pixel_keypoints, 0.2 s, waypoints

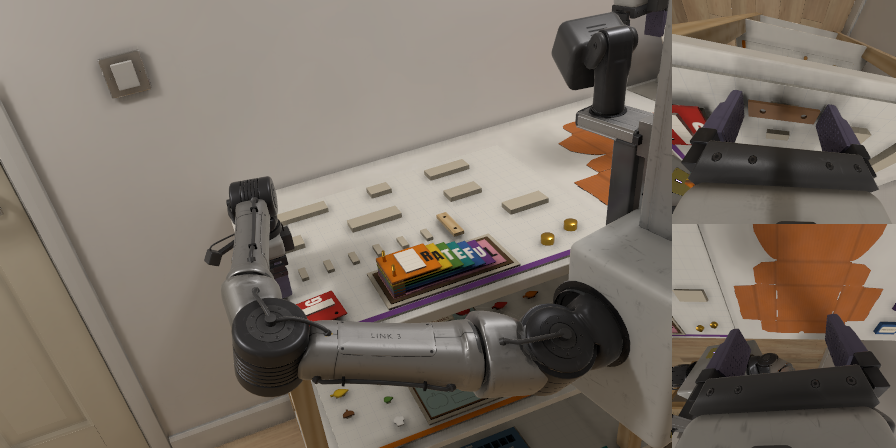R 604 -377 1179, 16 83 53, 86 -38 33, 94. L -115 101 1119, 16 83 53, -29 -47 83, 91. Base. Camera 684, -16 -83 -53

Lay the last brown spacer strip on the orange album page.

L424499500434557494444598507 B500500500
